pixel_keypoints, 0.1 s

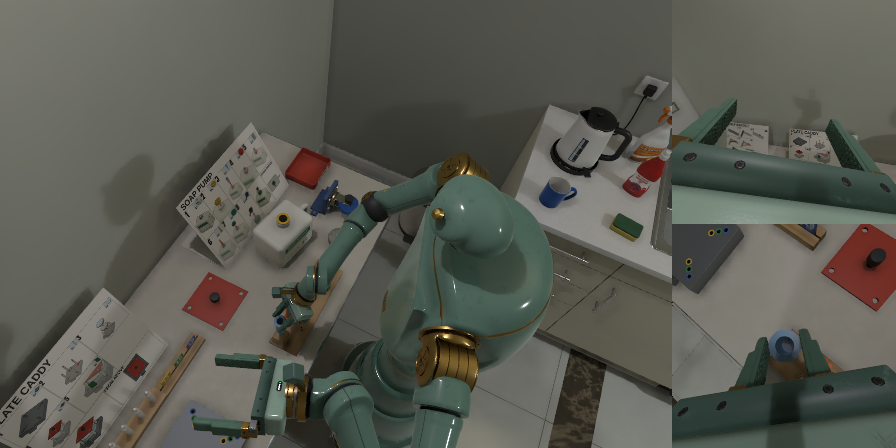R -164 283 1485, -54 63 56, -43 -78 46, 37. L -195 263 802, -100 -7 4, 7 -56 82, 110. Base. Camera 1578, 7 -54 -84

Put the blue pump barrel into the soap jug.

R464607496446652497440631495 L452756500387698500365801500 B500500500
